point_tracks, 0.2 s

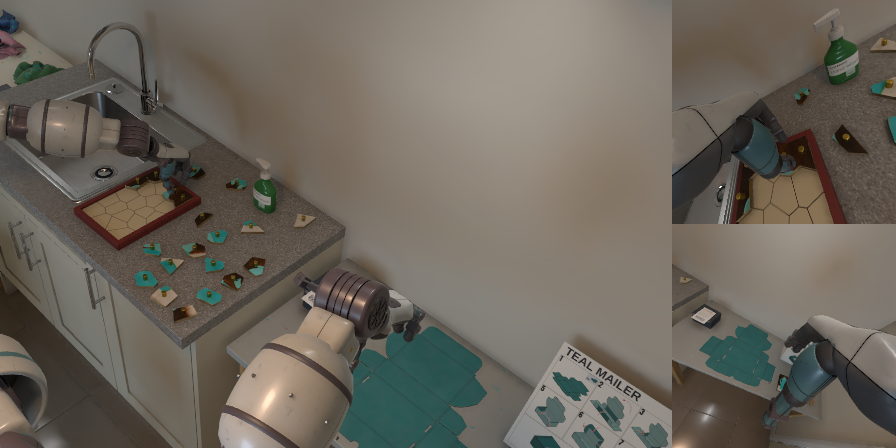R 68 214 1171, -10 74 66, 71 -41 57, 119, tips 21 -14 152, 30 130 154, 6 130 155. L -471 -119 2022, -7 73 68, -54 54 -64, 15, tips 22 -32 154, 23 -83 155, 9 -54 90. Base. Camera 2286, 10 -74 -66
0: (384.8, 301.5, 1.092)
1: (346.1, 369.8, 1.132)
2: (401.1, 327.8, 1.211)
3: (0.021, -0.014, 0.152)
4: (0.030, 0.130, 0.154)
5: (0.006, 0.130, 0.155)
10: (172.3, 150.3, 1.941)
11: (171.7, 185.9, 2.010)
12: (180.0, 179.9, 2.033)
13: (0.022, -0.032, 0.154)
14: (0.023, -0.083, 0.155)
15: (0.009, -0.054, 0.090)
base: (0.000, 0.000, 0.000)

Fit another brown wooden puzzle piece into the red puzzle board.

0: (385.2, 301.6, 1.092)
1: (346.5, 369.9, 1.132)
2: (401.5, 327.8, 1.211)
10: (183.9, 158.2, 1.913)
11: (183.0, 194.0, 1.984)
12: (190.9, 188.0, 2.006)
13: (0.021, -0.034, 0.154)
14: (0.023, -0.082, 0.155)
15: (0.009, -0.054, 0.092)
